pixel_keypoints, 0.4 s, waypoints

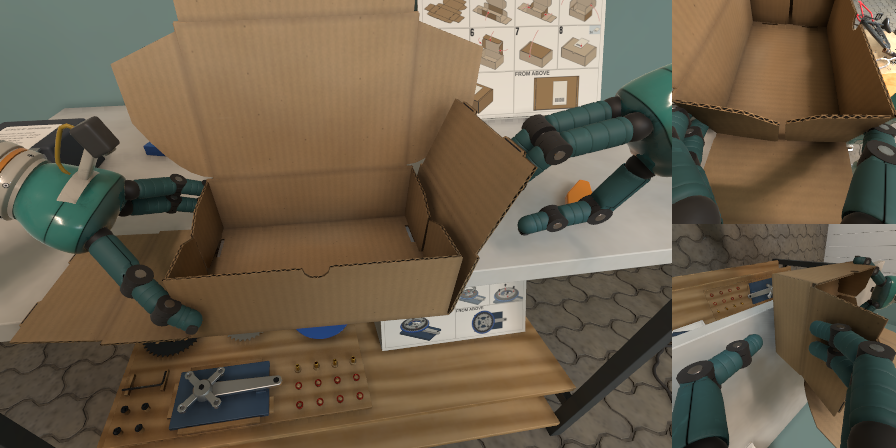R 164 -16 287, -68 51 52, -73 -45 -51, 47, tips 0 -30 144, 12 33 146, -12 33 146. L -130 27 329, 82 38 43, 12 62 -77, 126, tips 0 84 140, 12 -86 138, -12 -84 141. Base. Head -8 39. Camera 1045, 0 -78 -63

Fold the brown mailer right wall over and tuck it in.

R815331532678503533634426465t500485501i500516500m500510500 L239475511358633508385482507t500483507i500510505m500525509 B500500500
